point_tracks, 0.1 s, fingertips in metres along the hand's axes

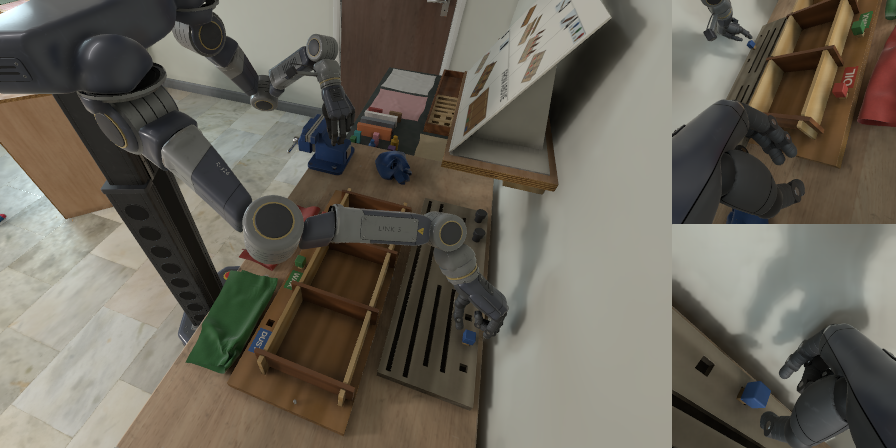R 284 214 677, -9 88 47, 93 23 -27, 23, tips 16 20 124, 15 74 126, 6 43 74, -10 40 66, -21 39 60. L -6 -251 961, 1 71 70, -39 -65 66, 22, tips 16 -28 125, 24 -65 125, 7 -65 125, -10 -40 66, -21 -39 59. Base. Camera 720, 1 -68 -74
0: (491.2, 280.6, 0.621)
1: (462.3, 323.9, 0.682)
2: (484.3, 330.6, 0.671)
3 thumb: (0.016, 0.020, 0.124)
4 index: (0.015, 0.074, 0.126)
5 middle: (0.006, 0.043, 0.074)
6 ring: (-0.010, 0.040, 0.066)
7 little: (-0.021, 0.039, 0.060)
10: (332.6, 96.6, 0.877)
11: (330.3, 133.5, 0.975)
12: (335.8, 140.3, 0.947)
13 thumb: (0.016, -0.028, 0.125)
14 index: (0.024, -0.065, 0.125)
15 middle: (0.007, -0.065, 0.125)
16 ring: (-0.010, -0.040, 0.066)
17 little: (-0.021, -0.039, 0.059)
base: (0.000, 0.000, 0.000)

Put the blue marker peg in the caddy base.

0: (491.7, 280.8, 0.620)
1: (463.3, 324.4, 0.682)
2: (485.2, 330.9, 0.670)
4 index: (0.016, 0.073, 0.126)
6 ring: (-0.010, 0.041, 0.066)
7 little: (-0.021, 0.039, 0.059)
10: (332.3, 96.5, 0.876)
11: (330.0, 133.5, 0.974)
12: (335.5, 140.3, 0.947)
17 little: (-0.021, -0.039, 0.060)
